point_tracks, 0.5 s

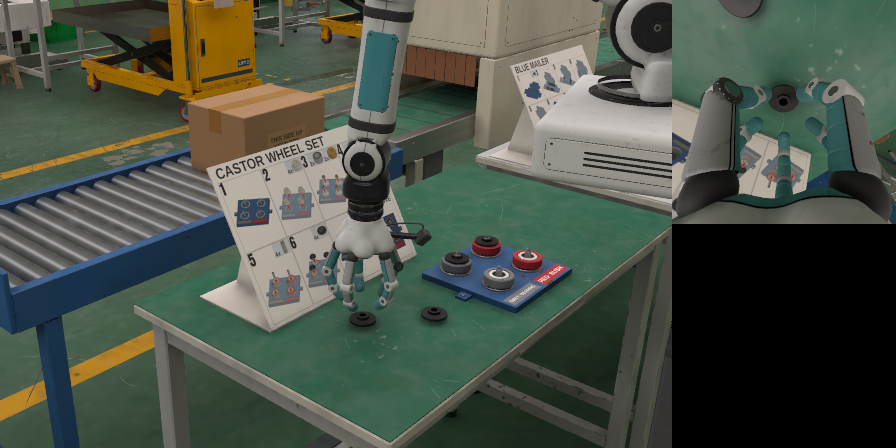R 48 122 1411, -1 92 39, -90 16 -41, 58, tips 0 -37 146, 35 -12 146, 22 30 146, -22 30 146, -35 -11 147. Base. Camera 722, 1 -92 -39
0: (364.0, 230.1, 1.364)
1: (382.1, 288.9, 1.427)
2: (342.1, 297.8, 1.395)
3: (0.000, -0.037, 0.146)
4: (0.035, -0.012, 0.146)
5: (0.022, 0.030, 0.146)
6: (-0.022, 0.030, 0.146)
7: (-0.035, -0.011, 0.147)
base: (0.000, 0.000, 0.000)

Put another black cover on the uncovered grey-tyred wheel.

0: (363.0, 250.7, 1.380)
1: (381.0, 308.0, 1.443)
2: (341.4, 317.3, 1.411)
5: (0.022, 0.031, 0.147)
6: (-0.022, 0.031, 0.147)
7: (-0.035, -0.012, 0.146)
